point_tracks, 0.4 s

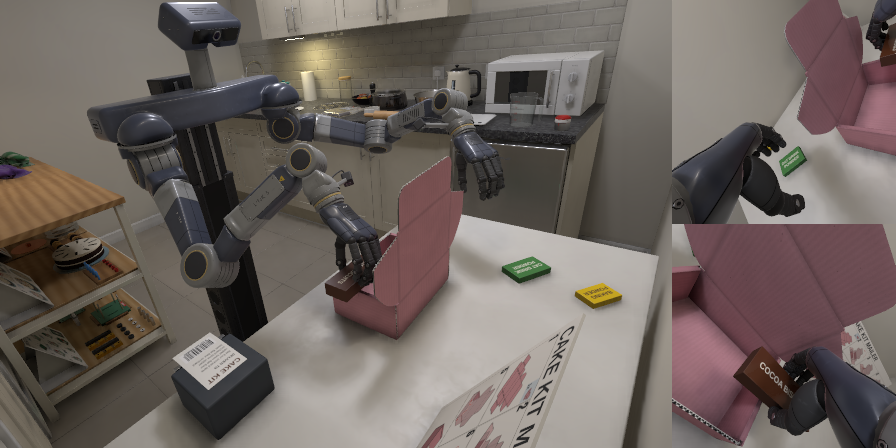R 40 95 734, -2 97 23, 80 15 -58, 44, tips 15 18 124, 21 77 125, 4 77 125, -12 77 121, -28 74 109. L 332 -79 909, 15 95 29, -23 -25 94, 73, tips 15 -3 124, 21 -90 125, 4 -91 125, -12 -91 122, -28 -93 108. Base. Camera 546, -11 -89 -45
0: (357.4, 211.5, 0.707)
1: (342.0, 268.4, 0.753)
2: (369.6, 275.9, 0.716)
3: (0.015, 0.018, 0.124)
4: (0.021, 0.077, 0.125)
5: (0.004, 0.077, 0.125)
6: (-0.012, 0.077, 0.121)
7: (-0.028, 0.074, 0.109)
10: (470.5, 139.7, 0.875)
11: (462.3, 186.9, 0.953)
12: (484.5, 193.4, 0.866)
13: (0.015, -0.003, 0.124)
14: (0.021, -0.090, 0.125)
15: (0.004, -0.091, 0.125)
16: (-0.012, -0.091, 0.122)
17: (-0.028, -0.093, 0.108)
base: (0.000, 0.000, 0.000)

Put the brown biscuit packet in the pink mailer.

0: (387.9, 196.7, 0.765)
1: (375.0, 250.7, 0.809)
2: (395.1, 255.7, 0.779)
3: (0.016, 0.040, 0.119)
4: (0.021, 0.064, 0.123)
5: (0.004, 0.070, 0.124)
6: (-0.012, 0.074, 0.121)
10: (470.5, 139.7, 0.875)
11: (462.2, 186.9, 0.953)
12: (484.5, 193.4, 0.866)
14: (0.021, -0.091, 0.125)
16: (-0.012, -0.091, 0.121)
